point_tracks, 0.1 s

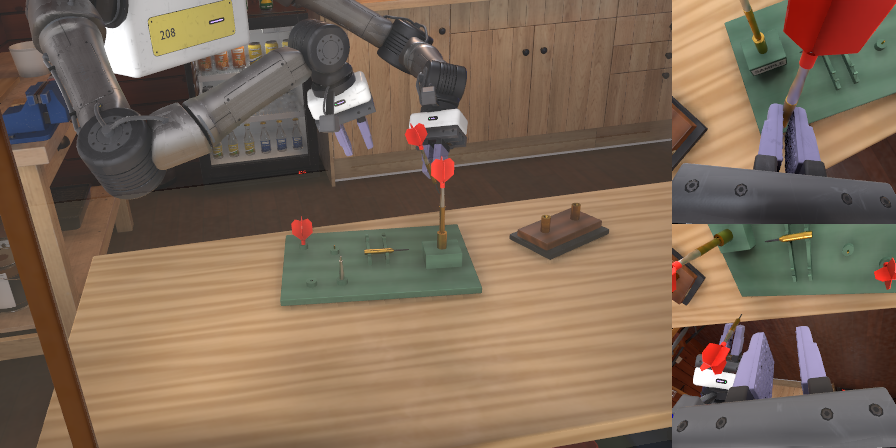R 34 -136 1141, 35 76 55, -94 32 16, 25. L 174 -98 1245, -13 95 -28, -87 2 49, 7. Base. Camera 620, -6 -89 -46
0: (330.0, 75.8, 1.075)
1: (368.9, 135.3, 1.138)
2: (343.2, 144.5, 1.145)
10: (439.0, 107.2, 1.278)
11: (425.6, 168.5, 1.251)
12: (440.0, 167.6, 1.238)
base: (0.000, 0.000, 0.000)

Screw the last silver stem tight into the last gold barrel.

0: (330.7, 91.9, 1.069)
1: (364.2, 152.1, 1.137)
2: (341.5, 163.1, 1.131)
10: (464.6, 107.5, 1.277)
11: (456.1, 168.9, 1.246)
12: (467.2, 168.2, 1.238)
